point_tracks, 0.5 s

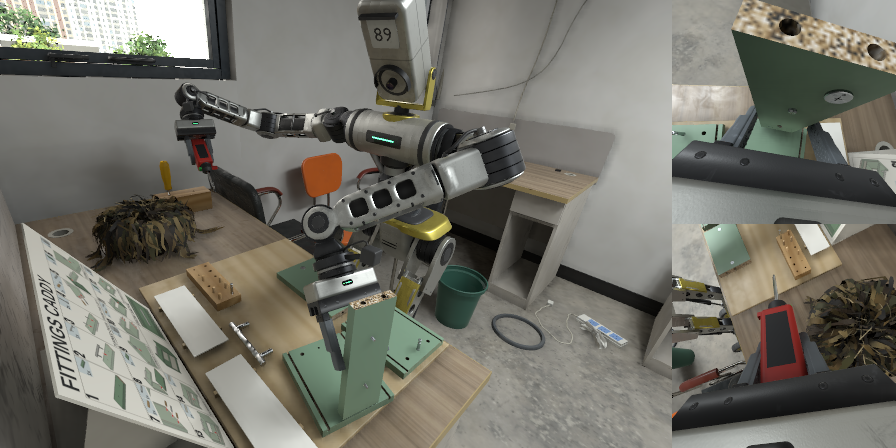R -411 -198 1024, 25 97 -7, -86 18 -48, 42. L 38 197 512, 28 94 -20, -87 16 -48, 69. Base. Camera 533, 6 -90 -43
0: (192.8, 121.7, 1.032)
1: (211.7, 157.7, 1.039)
2: (190.6, 159.5, 1.009)
10: (337.4, 275.7, 0.536)
11: (334.6, 361.8, 0.490)
12: (382.9, 341.7, 0.533)
base: (0.000, 0.000, 0.000)

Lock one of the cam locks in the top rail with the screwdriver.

0: (192.1, 121.5, 1.028)
1: (209.4, 157.8, 1.033)
2: (191.7, 159.4, 1.008)
10: (337.6, 287.6, 0.541)
11: (336.3, 372.2, 0.503)
12: (378.7, 353.9, 0.540)
